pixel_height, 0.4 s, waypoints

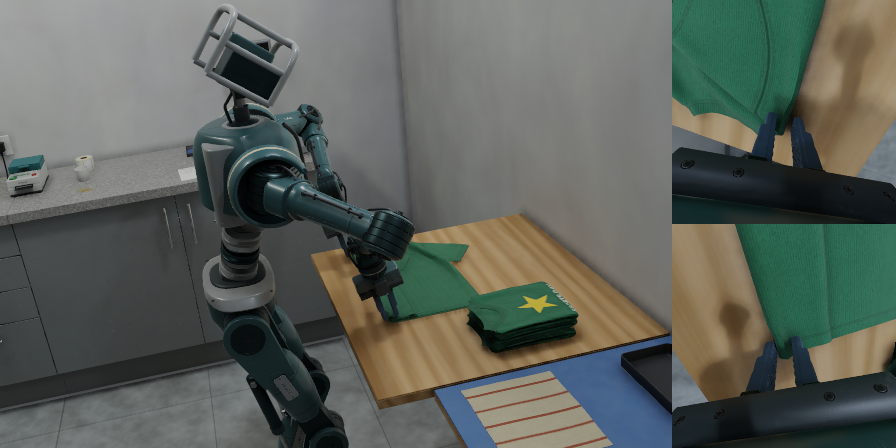R 28 946 1618, 22 97 5, 95 -23 21, 19. L -59 945 1994, 21 98 6, -95 22 -21, 19. Base. Camera 970, -4 39 92, 99 11 0

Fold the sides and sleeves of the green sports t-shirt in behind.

R386310028499499501504 L349249027500500500505 B500500500
